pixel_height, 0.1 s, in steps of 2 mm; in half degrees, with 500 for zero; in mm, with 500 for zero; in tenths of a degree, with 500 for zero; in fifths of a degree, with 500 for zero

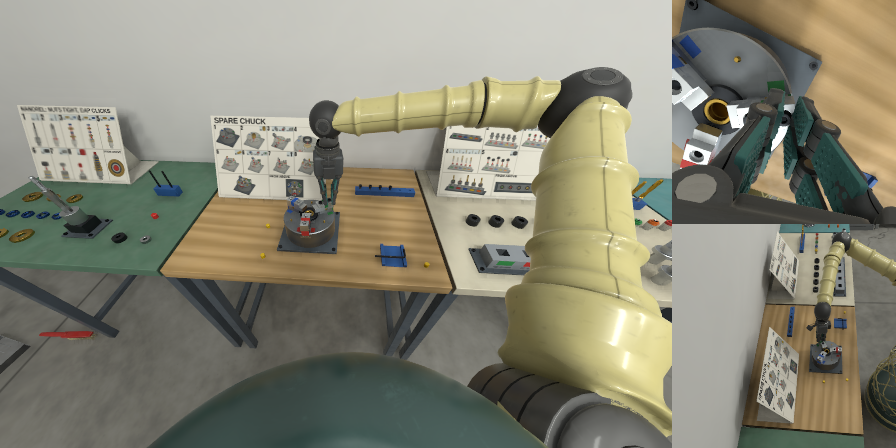R -22 437 563, 0 100 0, 100 0 8, 12. Base. Head -15 45. Camera 1426, 0 71 71, 100 0 0

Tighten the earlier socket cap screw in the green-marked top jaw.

R328195494500448500497 B500500500 E501500
